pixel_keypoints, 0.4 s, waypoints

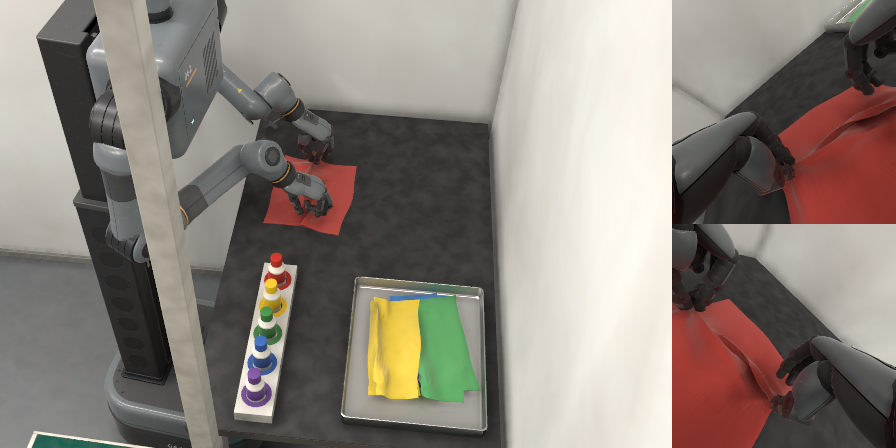R -65 -35 1996, -2 67 74, 100 -4 6, 25, tips 16 26 123, 25 68 125, 6 67 124, -13 41 63. L -51 -169 2113, -2 69 73, -99 -9 6, 0, tips 16 -35 122, 24 -49 124, 6 -51 121, -14 -43 56. Base. Camera 1492, 2 -68 -74

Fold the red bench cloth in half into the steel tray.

R471426504459479504484478504t500493500i501507500m500508501r500499503 L479346500t504475490i499515493m500504498r500500500 B500500500
